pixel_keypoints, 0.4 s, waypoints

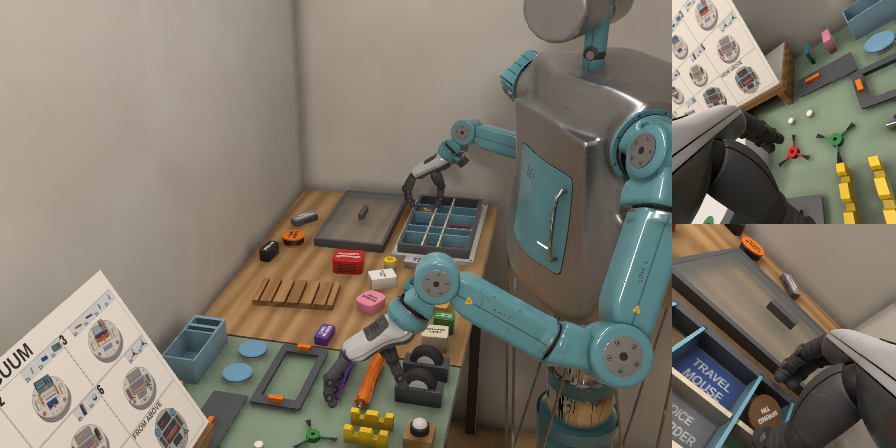R 237 -58 2054, 4 91 41, -96 -8 27, 52, tips 15 14 124, 24 79 125, 6 83 125. L 50 262 1223, 3 90 43, 98 -12 18, 96, tips 15 12 123, 21 -106 124, 4 -106 125. Base. Camera 1668, -3 -90 -43

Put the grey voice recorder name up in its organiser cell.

R565387494577453493553449495t500499500i500500500m500498500 L529650500 B500501500
